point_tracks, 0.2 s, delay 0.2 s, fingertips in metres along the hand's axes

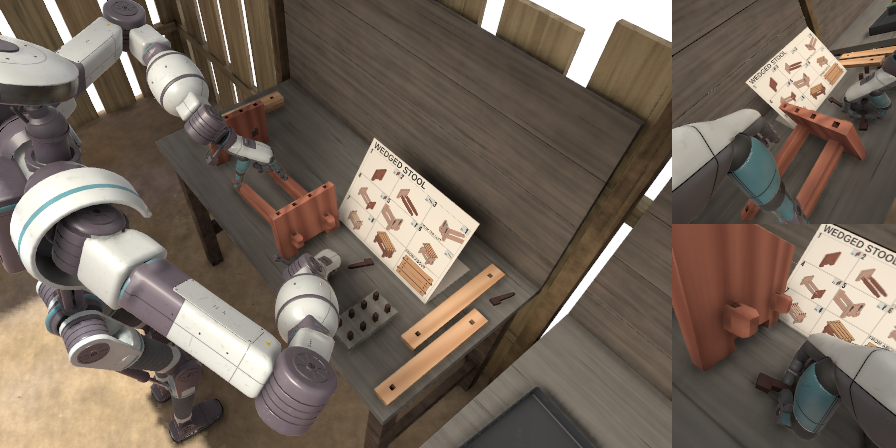R -45 164 1548, -10 53 84, 65 -60 46, 0, tips 24 43 132, 27 70 135, 9 55 80. L -224 -131 1521, 1 61 79, -97 19 -13, 84, tips 22 13 152, 21 -129 153, 9 -54 94. Base. Camera 1323, 0 -61 -79
0: (323.5, 258.3, 1.447)
1: (318.0, 279.1, 1.543)
2: (322.4, 274.8, 1.552)
3 thumb: (0.024, 0.043, 0.132)
4 index: (0.027, 0.070, 0.135)
5 middle: (0.009, 0.055, 0.080)
10: (254.5, 150.2, 1.426)
11: (242.6, 182.3, 1.514)
12: (277.3, 176.2, 1.527)
13 thumb: (0.022, 0.013, 0.152)
14 index: (0.021, -0.129, 0.153)
15 middle: (0.009, -0.054, 0.094)
base: (0.000, 0.000, 0.000)

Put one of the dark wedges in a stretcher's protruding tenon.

0: (324.4, 254.0, 1.434)
1: (317.6, 275.8, 1.529)
2: (321.9, 271.5, 1.539)
3 thumb: (0.024, 0.046, 0.131)
4 index: (0.028, 0.066, 0.133)
5 middle: (0.009, 0.056, 0.079)
10: (256.4, 150.8, 1.393)
11: (252.4, 184.7, 1.482)
12: (278.4, 176.9, 1.491)
13 thumb: (0.022, -0.006, 0.153)
14 index: (0.022, -0.114, 0.154)
15 middle: (0.009, -0.054, 0.093)
